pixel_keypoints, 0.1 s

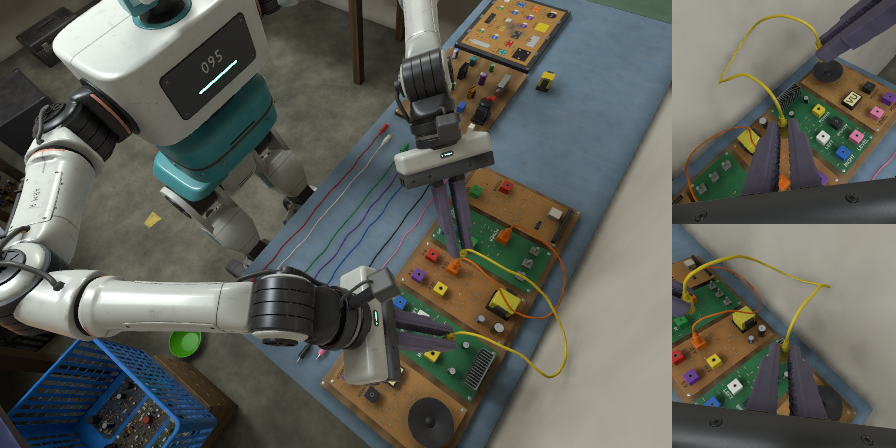R 151 161 503, 79 29 54, 4 86 -51, 10. L 195 36 560, 28 92 27, -96 28 3, 10. Base. Camera 745, -10 -45 -89

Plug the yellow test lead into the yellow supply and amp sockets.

R543662605605666564606686578 L599454589612559559623553562 B500500500
